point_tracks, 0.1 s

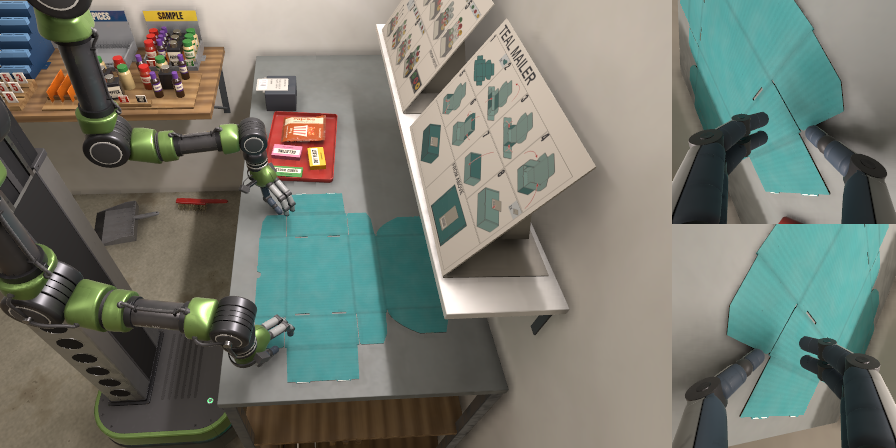R -129 266 1012, 42 12 90, 51 -85 -13, 38, tips 0 -30 147, 12 25 146, -12 25 146. L -151 -42 1268, 47 82 31, -57 2 82, 41, tips 0 33 146, 12 -25 147, -12 -25 147. Base. Camera 1806, 2 -64 -77
0: (247.9, 345.2, 0.904)
1: (272.8, 348.6, 1.016)
2: (285.3, 328.0, 1.008)
3: (0.000, -0.030, 0.147)
4: (0.012, 0.025, 0.146)
5: (-0.012, 0.025, 0.146)
10: (260.8, 172.7, 1.231)
11: (277.8, 208.9, 1.293)
12: (287.8, 207.9, 1.243)
13: (0.000, 0.033, 0.146)
14: (0.012, -0.025, 0.147)
15: (-0.012, -0.025, 0.147)
base: (0.000, 0.000, 0.000)

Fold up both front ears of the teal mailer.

0: (247.2, 341.4, 0.896)
1: (272.6, 344.8, 1.007)
2: (285.0, 324.5, 1.000)
3: (0.000, -0.029, 0.146)
10: (260.0, 170.1, 1.220)
11: (277.0, 206.9, 1.282)
12: (287.4, 205.6, 1.231)
13: (0.000, 0.034, 0.147)
